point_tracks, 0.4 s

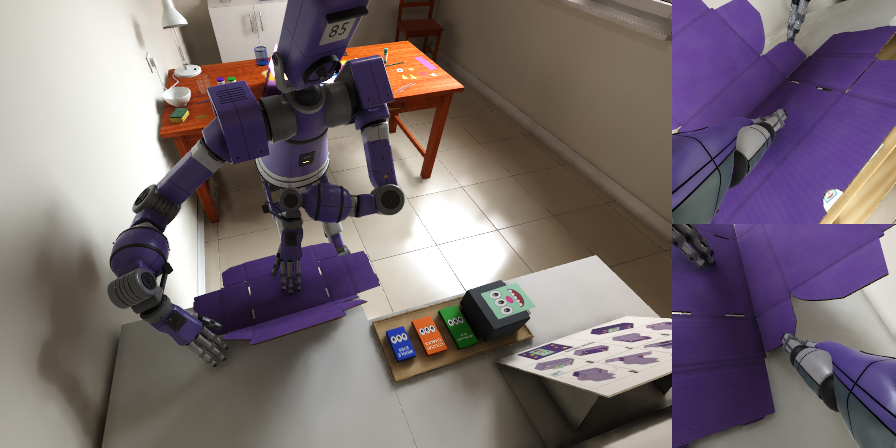R -375 286 831, -22 57 79, 87 48 -10, 30, tips 55 104 74, 27 144 97, 4 153 102, -18 144 97. L -145 133 1024, 0 65 76, -2 -76 65, 30, tips 56 -104 75, 27 -144 96, 4 -153 102, -17 -145 97. Base. Camera 1644, -1 -67 -75
0: (183.5, 318.1, 0.736)
1: (182.6, 328.5, 0.834)
2: (198.4, 338.4, 0.829)
3: (0.055, 0.104, 0.074)
4: (0.027, 0.144, 0.097)
5: (0.004, 0.153, 0.102)
6: (-0.018, 0.144, 0.097)
10: (285.2, 241.9, 0.933)
11: (290.3, 258.0, 1.041)
12: (289.1, 271.2, 1.008)
13: (0.056, -0.104, 0.075)
14: (0.027, -0.144, 0.096)
15: (0.004, -0.153, 0.102)
16: (-0.017, -0.145, 0.097)
base: (0.000, 0.000, 0.000)

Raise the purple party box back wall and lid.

0: (194.1, 297.1, 0.763)
1: (192.2, 308.9, 0.862)
2: (207.3, 318.5, 0.857)
4: (0.026, 0.141, 0.100)
10: (285.6, 244.9, 0.937)
11: (290.7, 260.4, 1.043)
12: (289.9, 269.9, 1.022)
14: (0.027, -0.146, 0.094)
15: (0.007, -0.137, 0.117)
16: (-0.017, -0.145, 0.098)
